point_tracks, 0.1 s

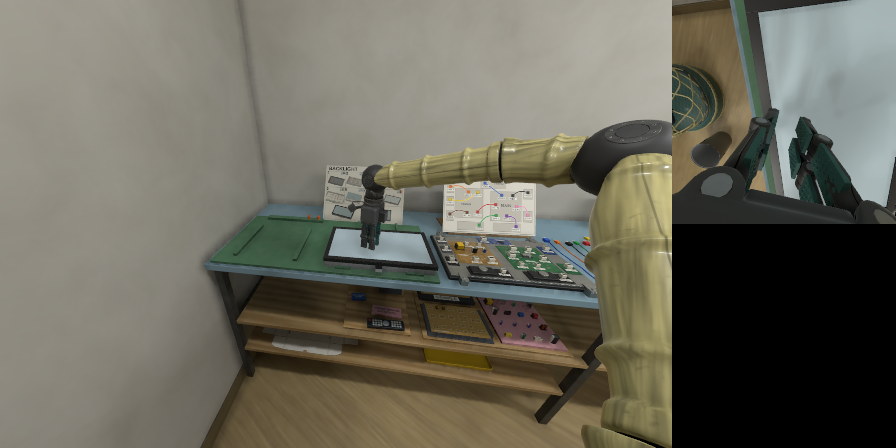R 123 63 807, 0 89 46, 52 -39 76, 26. Base. Head -8 27. Camera 544, 0 -89 -46
0: (371.7, 210.1, 0.752)
1: (366.5, 243.5, 0.790)
2: (371.6, 237.8, 0.824)
base: (0.000, 0.000, 0.000)
head: (-0.135, 0.477)

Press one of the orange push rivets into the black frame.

0: (371.3, 209.6, 0.754)
1: (365.9, 242.9, 0.791)
2: (371.4, 237.3, 0.826)
